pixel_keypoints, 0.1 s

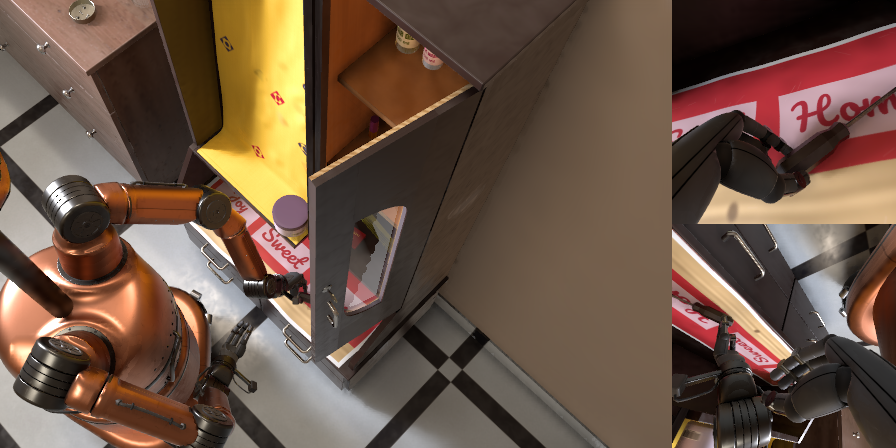R -230 278 1953, 52 -82 24, -29 9 95, 13, tips 12 27 104, 18 52 105, 3 52 105, -11 53 103. L -97 208 2144, 30 65 70, -36 76 -55, 12, tips 13 -22 104, 13 -55 105, 6 -38 53, -9 -36 47. Camera 2425, 3 -39 -92

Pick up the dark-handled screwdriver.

R389713500t500500500i500500500m500500500r500500500 L448569500463607502464599499t500489498i501510498m500501501r500500500
